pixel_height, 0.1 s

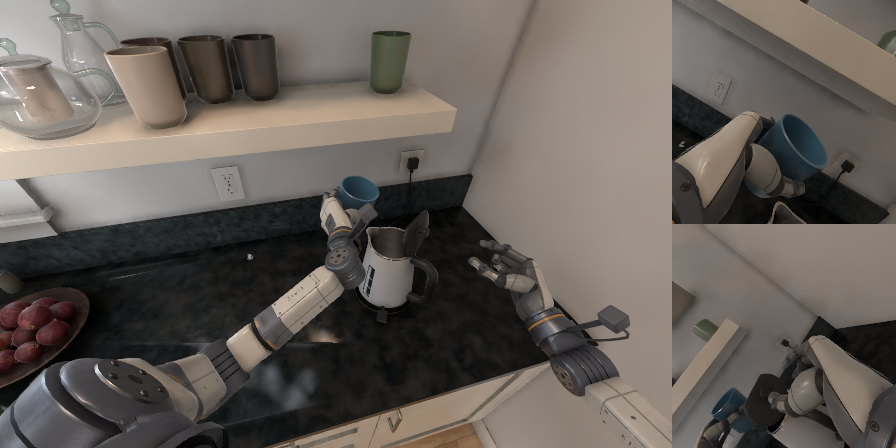R 288 398 366, -76 -8 64, 65 -3 76, 26, tips 15 18 124, 15 75 125, 6 44 74, -10 40 66, -22 39 59. L 48 395 531, 54 30 79, 76 23 -61, 83, tips 15 0 125, 20 -100 126, 3 -96 125, -13 -97 121, -27 -95 107. Camera 707, 0 66 75, 100 0 0

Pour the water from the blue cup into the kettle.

R481253309500500500501t501501500m500500500r500500500l500500499 L355202311500501500485t502472499i500510502m501510500r500505501l500500501
